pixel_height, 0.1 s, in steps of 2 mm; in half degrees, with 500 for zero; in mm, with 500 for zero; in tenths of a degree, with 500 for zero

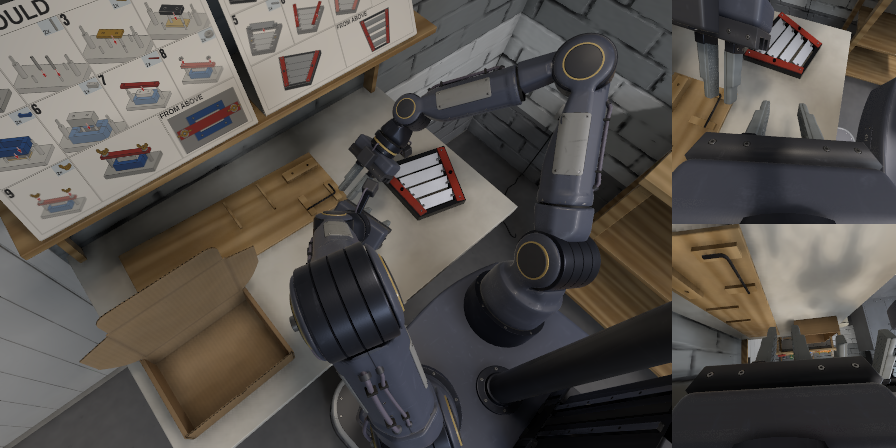R 61 795 527, -57 69 -44, 60 -1 -80, 20. L 120 776 442, 44 70 55, 78 0 -63, 40. Base. Camera 1755, 4 88 48, 100 -4 0

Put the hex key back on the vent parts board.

done
